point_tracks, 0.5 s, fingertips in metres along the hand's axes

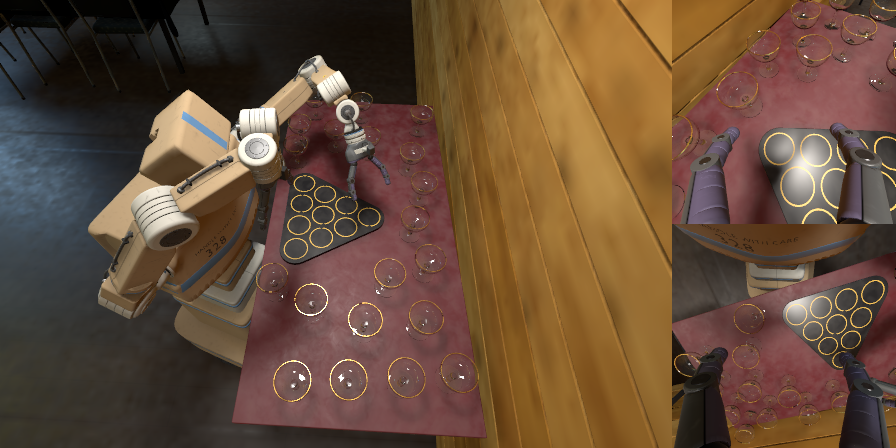R -145 -56 843, 0 55 83, 37 -77 51, 126, tips 0 -74 146, 0 74 147. L 107 -113 1052, 32 88 35, -86 43 -29, 108, tips 0 63 149, 0 -62 150. Base. Camera 1009, 0 -55 -84
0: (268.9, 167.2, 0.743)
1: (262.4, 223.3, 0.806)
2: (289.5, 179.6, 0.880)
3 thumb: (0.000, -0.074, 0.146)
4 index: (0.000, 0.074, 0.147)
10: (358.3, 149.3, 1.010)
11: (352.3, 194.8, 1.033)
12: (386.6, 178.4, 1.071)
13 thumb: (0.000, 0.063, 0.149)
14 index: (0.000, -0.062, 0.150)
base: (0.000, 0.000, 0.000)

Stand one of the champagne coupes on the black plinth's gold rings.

0: (268.9, 167.1, 0.743)
1: (262.4, 223.3, 0.806)
2: (289.5, 179.5, 0.880)
10: (388.4, 168.9, 1.013)
11: (386.5, 213.1, 1.045)
12: (412.8, 192.5, 1.090)
13 thumb: (0.000, 0.057, 0.147)
14 index: (0.000, -0.054, 0.148)
